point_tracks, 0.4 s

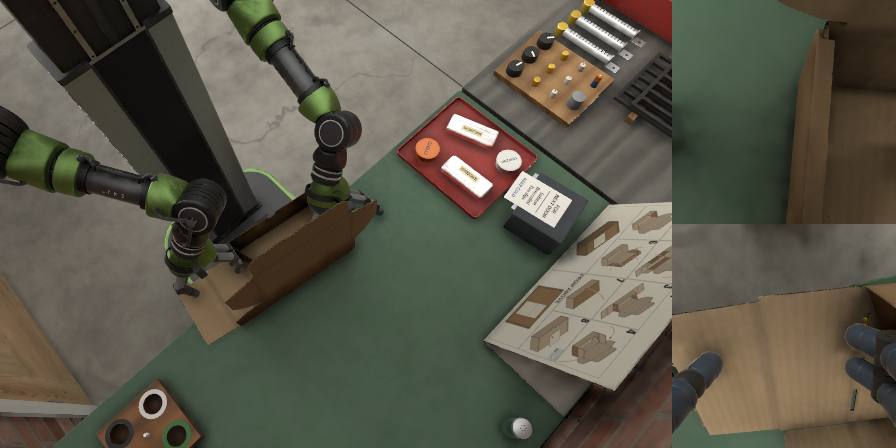R -251 113 1003, 16 45 88, 81 -57 15, 80, tips 0 -49 146, 12 47 147, -12 48 147. L 21 15 1052, 33 67 66, -81 56 -17, 126, tips 0 86 138, 12 -84 141, -12 -85 140. Base. Camera 989, -4 -38 -92
0: (189.2, 254.4, 0.898)
1: (193.0, 291.5, 0.996)
2: (233.8, 263.4, 1.010)
3: (0.000, -0.049, 0.146)
4: (0.012, 0.047, 0.147)
5: (-0.012, 0.048, 0.147)
10: (325.9, 190.0, 0.973)
11: (317.5, 249.0, 1.039)
12: (371.6, 210.9, 1.065)
13: (0.000, 0.086, 0.138)
14: (0.012, -0.084, 0.141)
15: (-0.012, -0.085, 0.140)
base: (0.000, 0.000, 0.000)

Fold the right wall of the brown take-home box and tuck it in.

0: (216.1, 246.2, 0.902)
1: (217.4, 283.9, 1.000)
2: (257.9, 255.7, 1.015)
3: (0.000, -0.050, 0.146)
4: (0.012, 0.048, 0.147)
10: (326.0, 190.7, 0.977)
11: (317.5, 249.2, 1.045)
12: (371.4, 211.4, 1.069)
13: (0.000, 0.082, 0.141)
15: (-0.012, -0.078, 0.143)
